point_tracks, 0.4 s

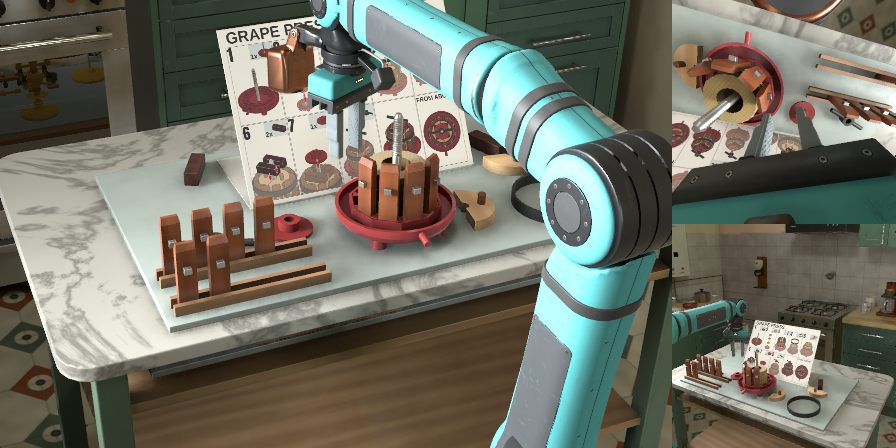R 14 -116 1615, 0 85 52, -65 40 -65, 32. Camera 914, 1 -86 -52
0: (345.1, 65.7, 1.552)
1: (356.2, 136.5, 1.632)
2: (332.9, 149.1, 1.598)

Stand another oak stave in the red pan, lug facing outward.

0: (291.0, 71.4, 1.521)
1: (299.5, 142.1, 1.604)
2: (284.7, 157.8, 1.563)
